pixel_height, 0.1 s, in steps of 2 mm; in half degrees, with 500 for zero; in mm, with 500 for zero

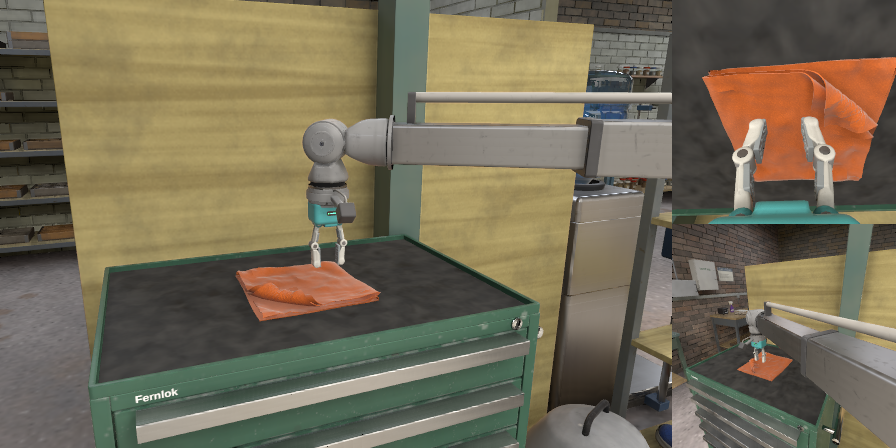R -13 268 805, 0 100 0, -93 0 -36, 29. Camera 1306, 0 25 97, 100 0 0

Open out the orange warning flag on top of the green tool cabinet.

R327274504
